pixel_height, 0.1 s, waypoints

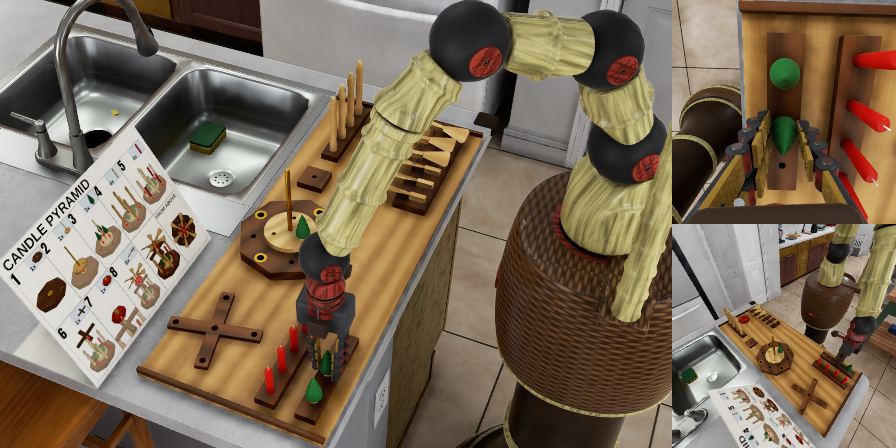R -17 1326 985, 1 100 0, -94 1 34, 28. Base. Camera 1385, 0 70 71, 100 0 0

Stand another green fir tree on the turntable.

R327346105500509500495 B500500500
